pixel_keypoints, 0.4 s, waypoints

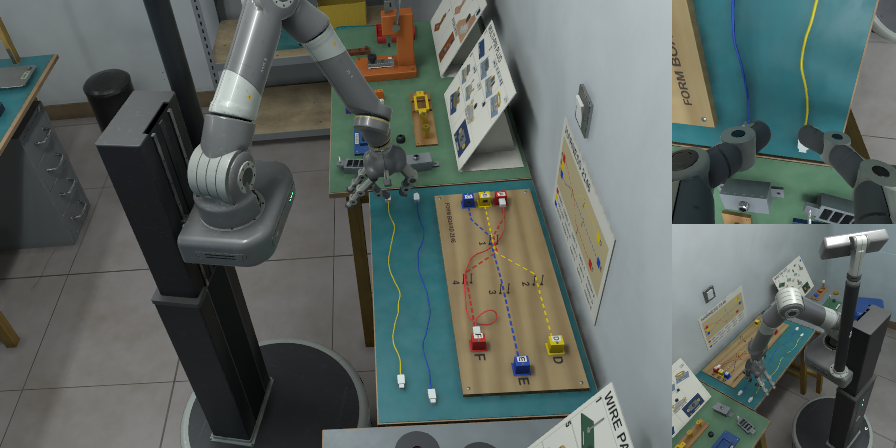R 160 -90 1886, 25 61 75, -97 16 20, 24, tips 0 -24 176, 30 125 157, 0 23 178, -30 122 160. Base. Camera 2130, -11 -72 -68

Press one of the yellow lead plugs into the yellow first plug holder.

R546392535558440531540442529t500500500i500500500m500500500r500504496 B500500500
